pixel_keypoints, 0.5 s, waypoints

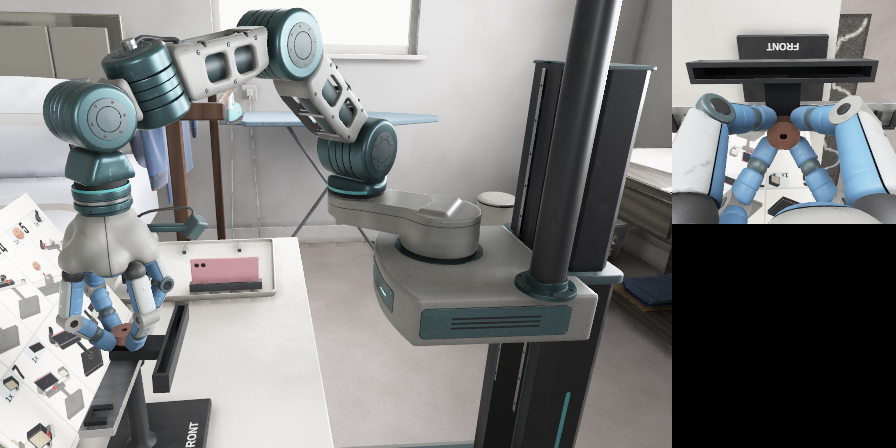R -261 132 605, -2 94 35, -61 26 -75, 24, tips 0 -23 155, 22 0 156, 0 20 155, -21 0 156. Base. Camera 533, 2 -94 -35

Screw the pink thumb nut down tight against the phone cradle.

R276521497301650487277663511t500513494i474500485m500480489r526500485 B500500500
